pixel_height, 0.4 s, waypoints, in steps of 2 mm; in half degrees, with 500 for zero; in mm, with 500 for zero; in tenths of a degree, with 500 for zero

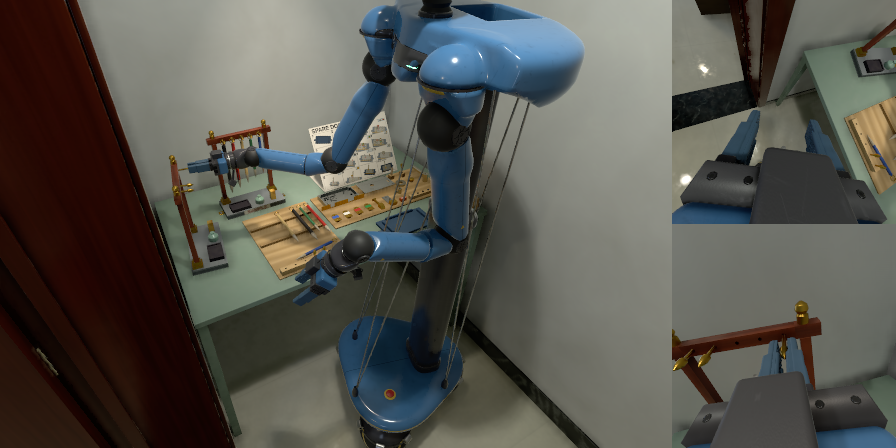R -529 727 1278, -94 1 -34, -34 0 94, 11. L -100 788 736, -66 75 9, 0 -11 99, 62. Base. Camera 1851, -1 61 79, 100 1 0

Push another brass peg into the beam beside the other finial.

R186168563500500499499 L300289532500500500499 B500500500
